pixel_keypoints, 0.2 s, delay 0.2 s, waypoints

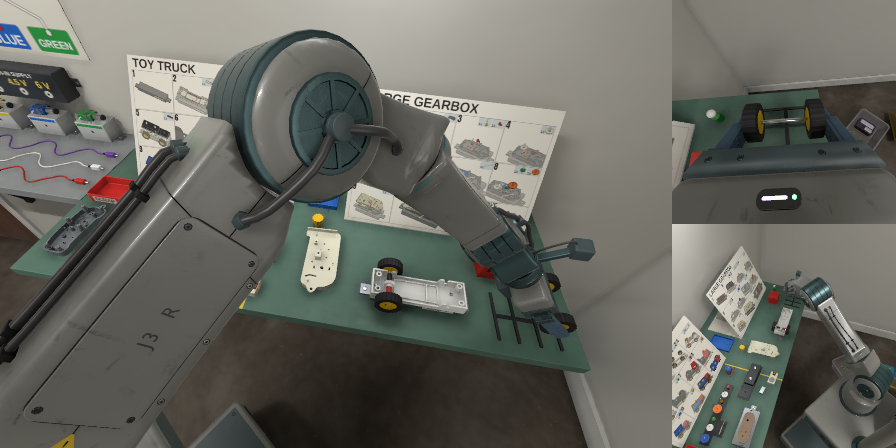R 382 142 535, 70 55 45, -15 73 -66, 93. Camera 550, 5 -66 -75

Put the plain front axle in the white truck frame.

R599536511632553503640626516
